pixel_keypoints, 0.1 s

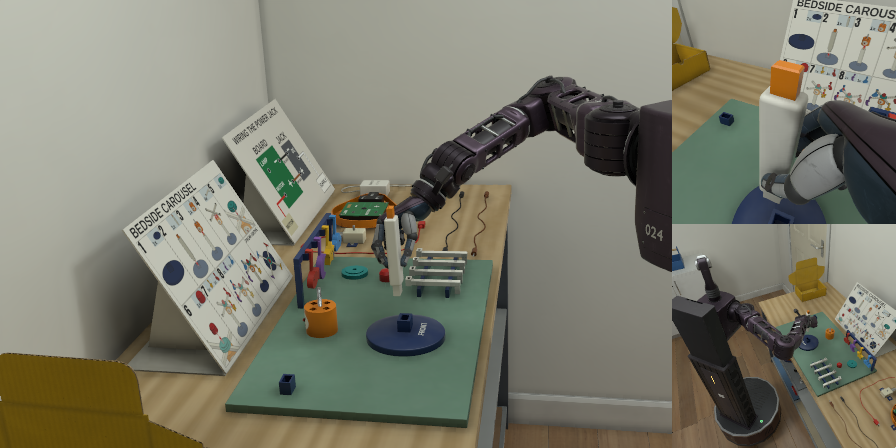R 99 62 1481, -5 97 -26, -97 1 23, 15, tips 14 24 105, 20 52 105, 5 51 106, -8 35 47, -18 35 43. Base. Camera 730, -7 -94 -34

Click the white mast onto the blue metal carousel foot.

R567474514572574516560574513t501516495i499493498m499491496r499501499l500500500 B500500500
